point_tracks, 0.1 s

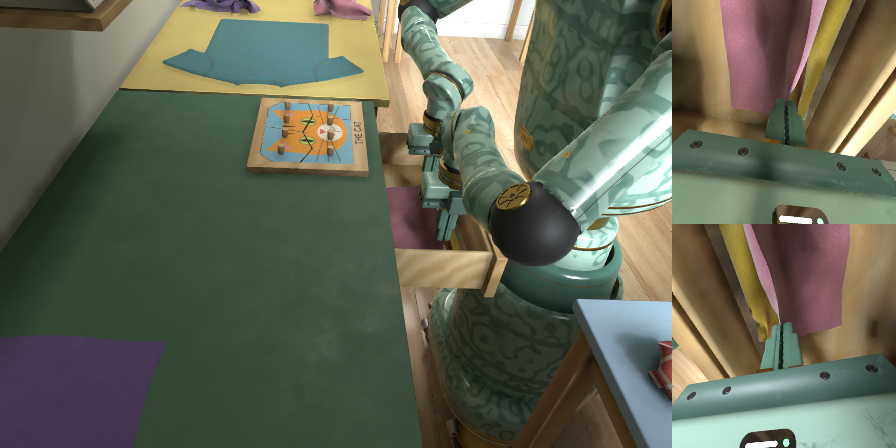R 195 -95 1065, -5 76 65, -100 -3 -5, 2. L 199 16 932, -6 77 64, 100 2 6, 2. Base. Camera 1307, 5 -76 -65
0: (437.9, 128.3, 0.987)
1: (432.4, 178.5, 1.066)
2: (422.1, 178.1, 1.064)
10: (455.7, 178.1, 0.856)
11: (448.1, 231.6, 0.933)
12: (436.3, 231.3, 0.932)
base: (0.000, 0.000, 0.000)

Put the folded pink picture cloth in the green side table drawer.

0: (438.1, 128.4, 0.988)
1: (433.3, 178.6, 1.066)
2: (421.7, 178.2, 1.065)
10: (456.2, 178.5, 0.855)
11: (449.1, 232.0, 0.933)
12: (436.2, 231.7, 0.931)
